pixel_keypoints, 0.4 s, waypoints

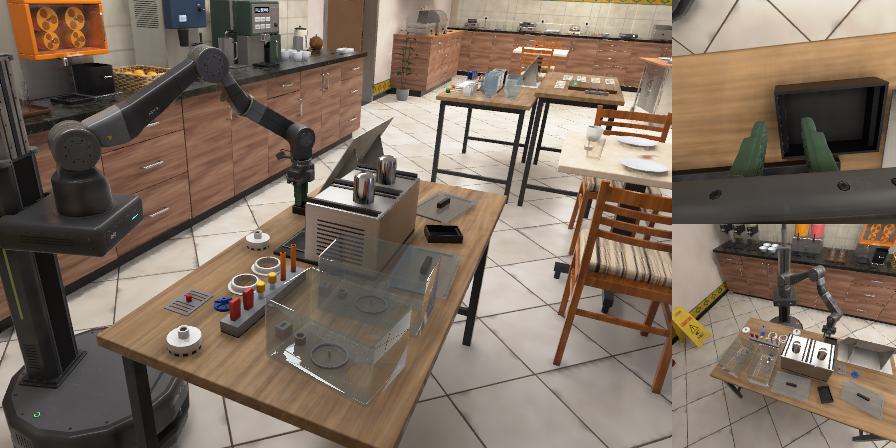R -122 -84 1751, -3 91 42, 44 -36 82, 32. Base. Camera 714, 4 -91 -42

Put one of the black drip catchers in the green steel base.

R464422504461473503468466503 B500500500
